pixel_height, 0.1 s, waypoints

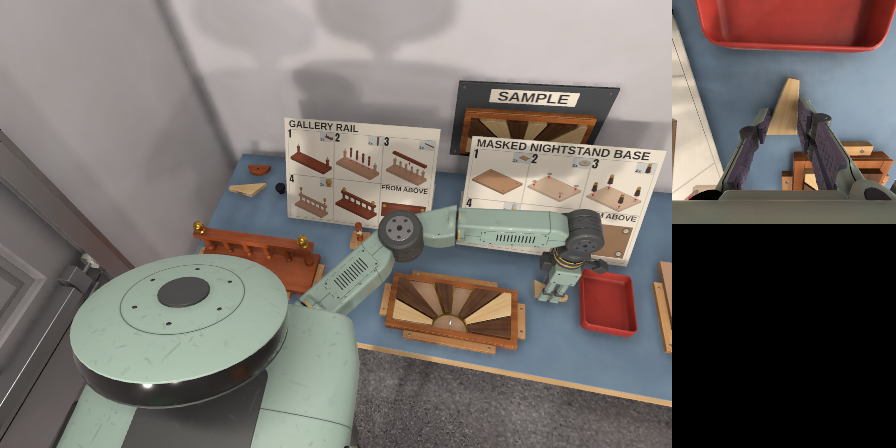R 409 1018 497, 0 100 0, -24 0 -97, 35. Base. Camera 1047, -9 81 58, 99 12 0

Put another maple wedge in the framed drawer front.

R548281063500500500466 B499499500
